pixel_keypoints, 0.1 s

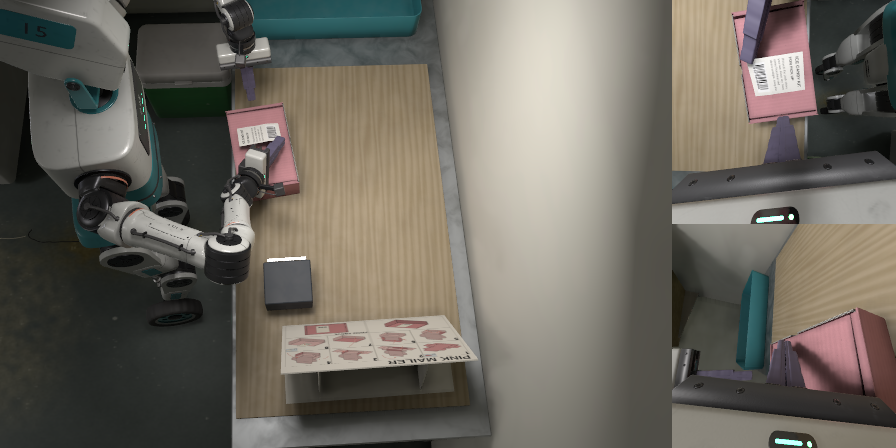R -151 -218 1671, 33 -62 71, -10 73 68, 0. L -229 -348 1684, 1 55 84, -98 18 -11, 0. Base. Camera 1616, 4 -35 -94

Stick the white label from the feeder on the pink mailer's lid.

R424417502443373500443386503 L408283492409330495416328495 B500500500
